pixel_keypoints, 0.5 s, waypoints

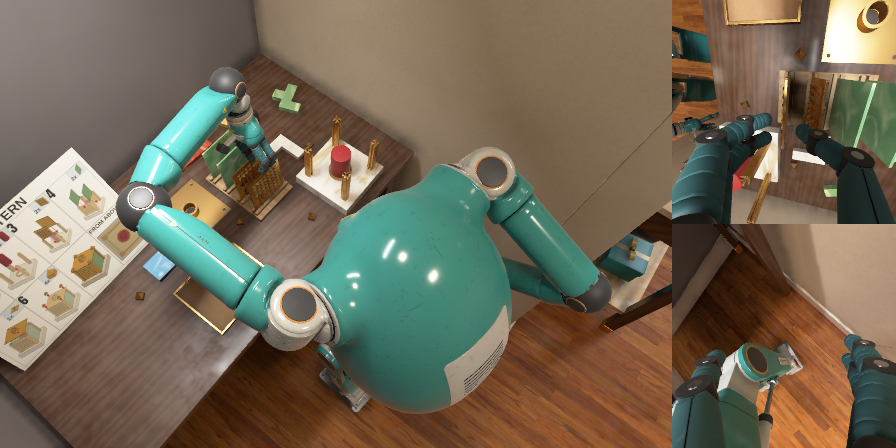R 296 128 1541, -29 12 95, 96 -3 29, 126, tips 0 -75 146, 12 74 147, -12 74 147. L -187 -150 1221, 13 54 83, -78 -47 42, 26, tips 0 22 145, 12 -21 146, -12 -21 146. Base. Camera 2012, 3 -43 -90

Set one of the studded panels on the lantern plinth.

R617560500t500500500i500500500m500500500 L411369527421415522429422529t500487497i500511498m500511498
